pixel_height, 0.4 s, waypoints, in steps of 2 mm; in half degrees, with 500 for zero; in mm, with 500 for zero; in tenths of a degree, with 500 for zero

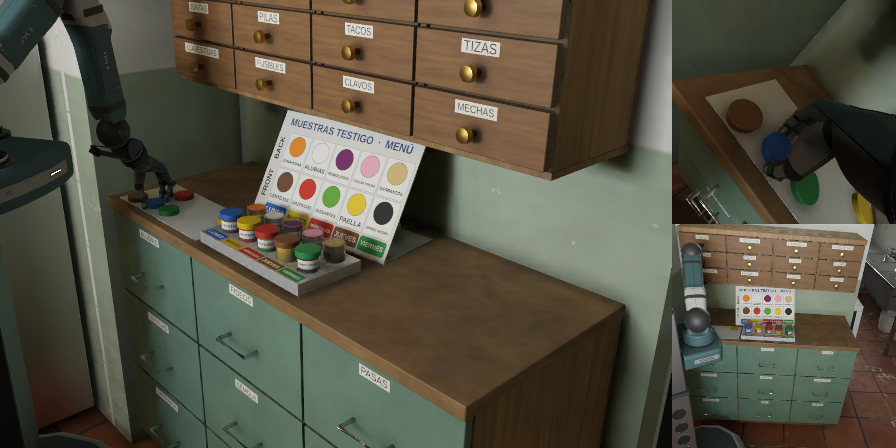R -462 635 1705, 0 100 0, 54 0 84, 47, tips 15 16 124, 21 78 125, 4 78 125. Base. Camera 1500, 0 38 92, 100 0 0

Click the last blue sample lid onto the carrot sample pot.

R155191445500502500484t500508499i500496500m501497500 B500500500
